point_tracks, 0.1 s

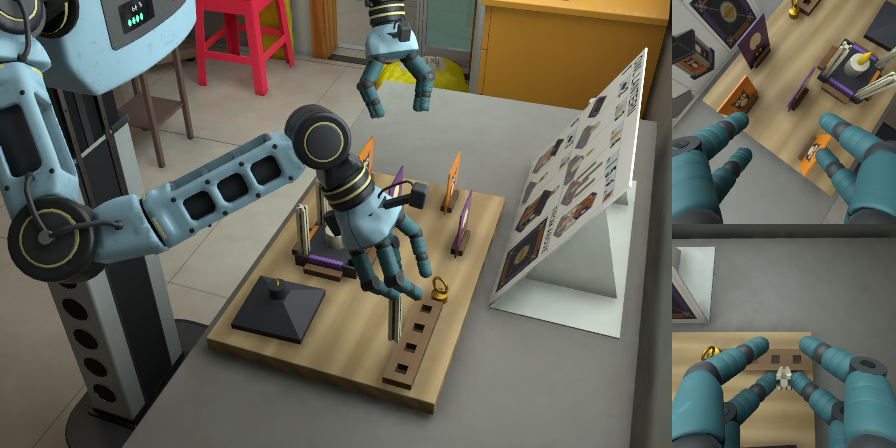R 88 72 904, 50 78 38, -36 59 -72, 25, tips 19 -20 131, 19 21 131, -19 12 131, -19 -12 131. L 105 -197 1208, 14 98 16, -97 17 -17, 60, tips 19 38 131, 19 -38 131, -19 -38 131, -19 38 131. Base. Camera 798, -3 -78 -62
0: (358.9, 205.1, 0.858)
1: (410.5, 269.1, 0.920)
2: (400.1, 292.2, 0.888)
3: (0.019, -0.020, 0.131)
4: (0.019, 0.021, 0.131)
5: (-0.019, 0.012, 0.131)
6: (-0.019, -0.012, 0.131)
10: (388.5, 32.5, 1.189)
11: (374.7, 108.8, 1.201)
12: (420.4, 102.2, 1.215)
13: (0.019, 0.038, 0.131)
14: (0.019, -0.038, 0.131)
15: (-0.019, -0.038, 0.131)
16: (-0.019, 0.038, 0.131)
base: (0.000, 0.000, 0.000)

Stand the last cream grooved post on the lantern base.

0: (341.3, 169.5, 0.903)
1: (391.3, 232.9, 0.965)
2: (380.8, 253.7, 0.933)
4: (0.019, 0.021, 0.132)
5: (-0.019, -0.002, 0.125)
6: (-0.019, 0.002, 0.125)
10: (388.6, 32.4, 1.190)
11: (374.7, 108.8, 1.202)
12: (420.7, 102.1, 1.215)
14: (0.019, -0.039, 0.131)
15: (-0.019, -0.039, 0.131)
16: (-0.019, 0.039, 0.131)
